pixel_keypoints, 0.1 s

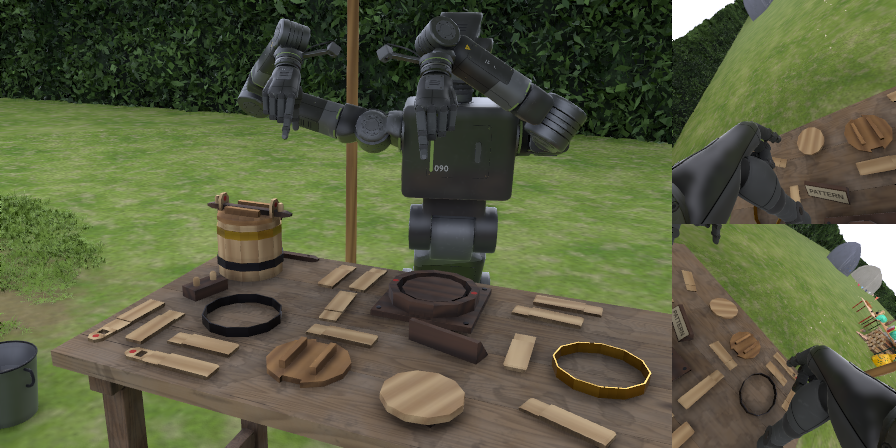R -102 -210 1413, 0 95 31, -14 30 -94, 71, tips 15 -12 123, 16 105 124, 6 44 79, -10 40 72, -22 39 67. L 169 -146 1210, 0 95 31, 14 -30 94, 72, tips 15 12 123, 15 -106 124, 6 -44 74, -10 -40 66, -21 -39 60. Base. Camera 638, 0 -95 -31

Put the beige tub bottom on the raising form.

R452276500458353498449363502t500500500i500501500m500499496r500500495l501501493 L590290500587378502587392498t500500500i500500500m500500499r500500500l500500501
